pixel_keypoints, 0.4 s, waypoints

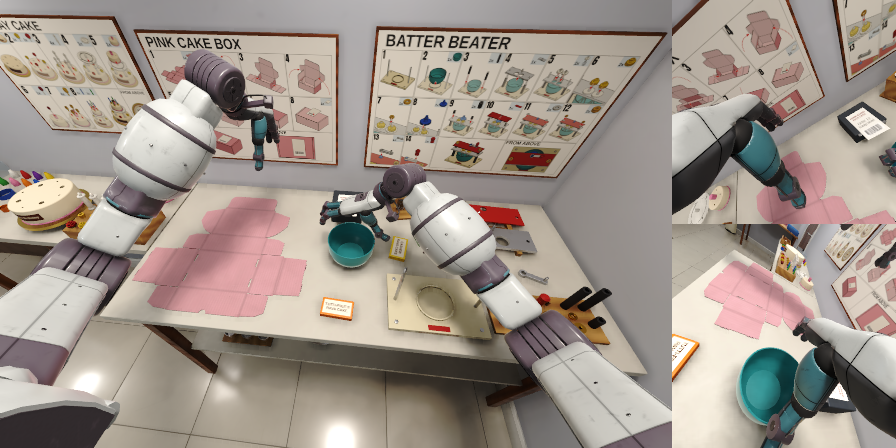R 55 26 824, 0 68 73, -93 -27 25, 119, tips 21 -45 130, 30 159 131, 6 160 131. L -199 -212 747, 0 68 73, -12 72 -68, 119, tips 21 13 152, 30 -130 154, 6 -130 154. Base. Camera 748, 0 -68 -73

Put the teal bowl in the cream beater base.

R517473512536523511496505510t500500500i500500500m500499500 L421326500 B500500500
